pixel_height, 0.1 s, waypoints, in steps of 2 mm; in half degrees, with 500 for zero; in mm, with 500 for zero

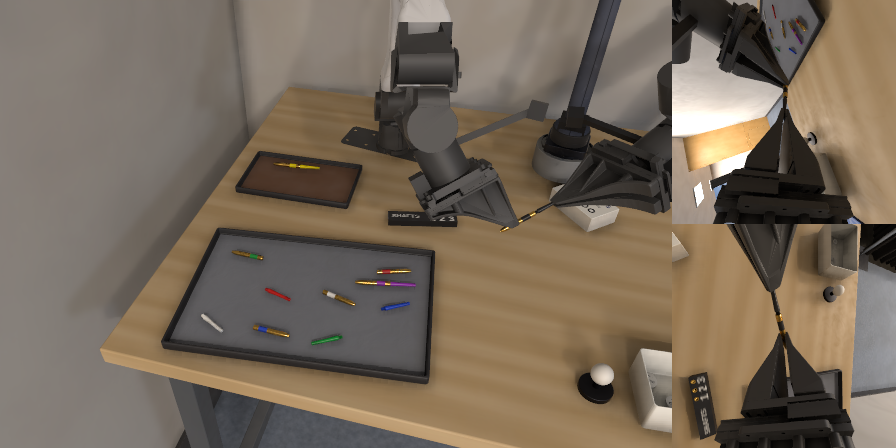R 229 484 586, 49 78 -38, 0 -44 -90, 6. L 292 460 598, -79 43 -45, 46 89 3, 3. Camera 1398, 0 64 77, 100 0 0

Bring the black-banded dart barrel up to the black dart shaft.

R509217457500500500495 L560197469454526485497
